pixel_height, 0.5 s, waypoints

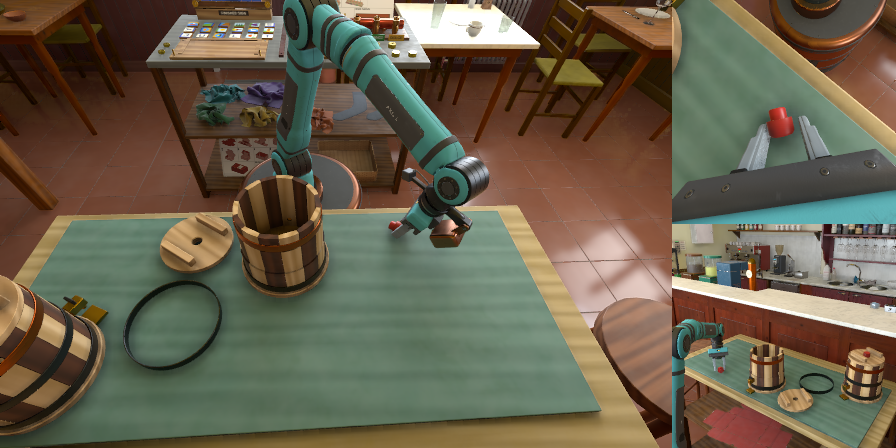R 187 626 522, -34 92 22, 55 0 84, 41. Base. Camera 661, 2 76 64, 100 -3 0

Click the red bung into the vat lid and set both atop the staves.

R400226034504500506500 B500500500
